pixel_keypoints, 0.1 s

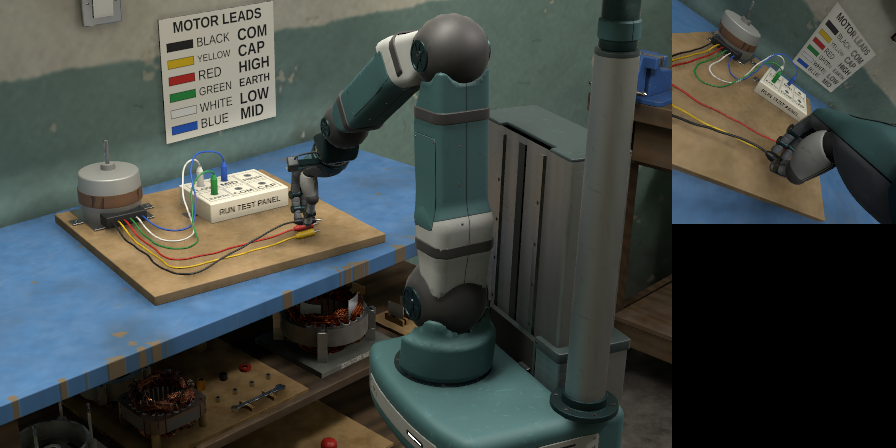R -54 -14 1871, -7 91 41, -37 -40 84, 6, tips 15 36 124, 24 56 125, 6 58 125. Base. Camera 760, 0 -93 -37

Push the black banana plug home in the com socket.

R476362499462458503461451500t503524490i497489496m499489495 B500500500
